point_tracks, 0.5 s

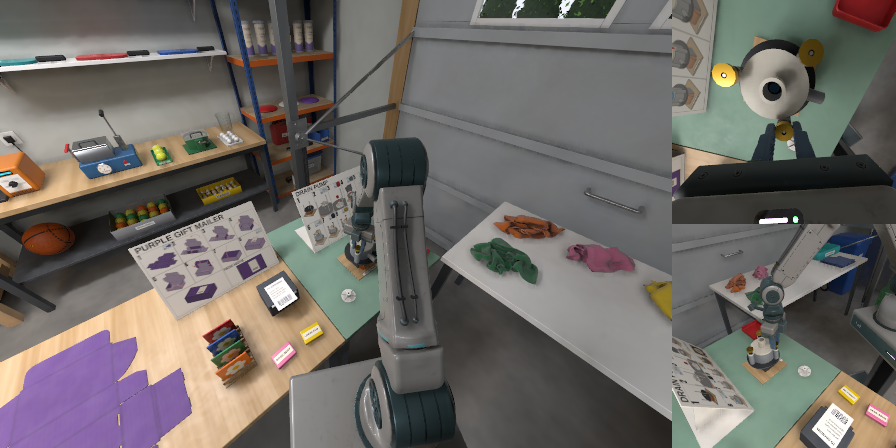R 88 92 880, 0 73 68, 87 34 -36, 24. Base. Camera 820, 0 -73 -68
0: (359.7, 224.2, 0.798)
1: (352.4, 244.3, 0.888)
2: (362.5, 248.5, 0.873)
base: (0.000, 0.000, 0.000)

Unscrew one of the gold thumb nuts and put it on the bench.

0: (359.6, 224.1, 0.797)
1: (355.3, 247.6, 0.874)
2: (358.9, 245.1, 0.884)
